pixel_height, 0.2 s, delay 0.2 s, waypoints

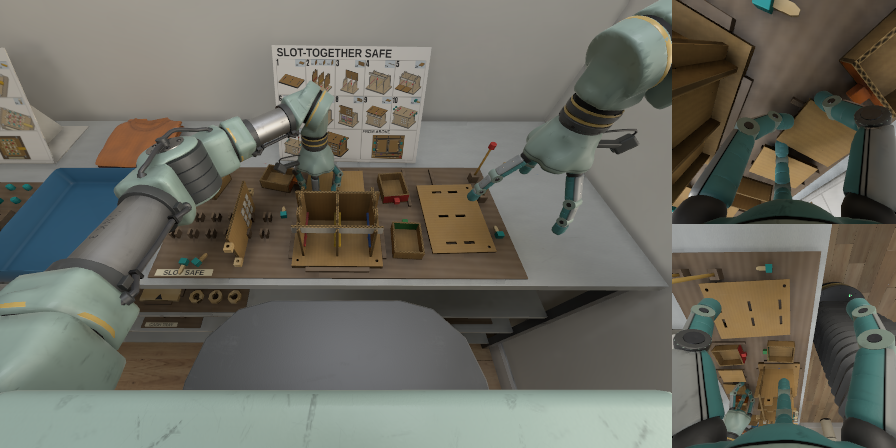R 334 365 322, 0 100 0, -51 0 -86, 142, tips 0 -82 147, 71 41 147, -71 41 147. L -50 538 482, -1 100 -10, -85 4 52, 48, tips 0 47 147, -4 2 141, -38 -26 146. Base. Head 0 54. Camera 563, 0 82 58, 100 0 0

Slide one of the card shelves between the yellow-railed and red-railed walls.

R518194198 L316188044500500500486t500490499i499501499m508514499 B500501500 E498499
